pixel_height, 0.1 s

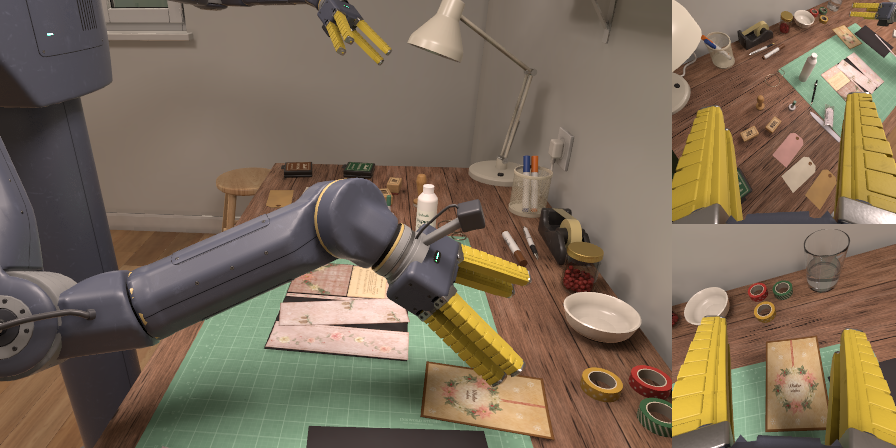R 206 359 474, 84 51 -16, -32 25 -91, 104. L 70 141 1191, 48 58 -66, -66 -26 -70, 110. Camera 476, 0 43 90, 100 1 0

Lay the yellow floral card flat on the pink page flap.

R519350081491488539499 L367053335500500500500
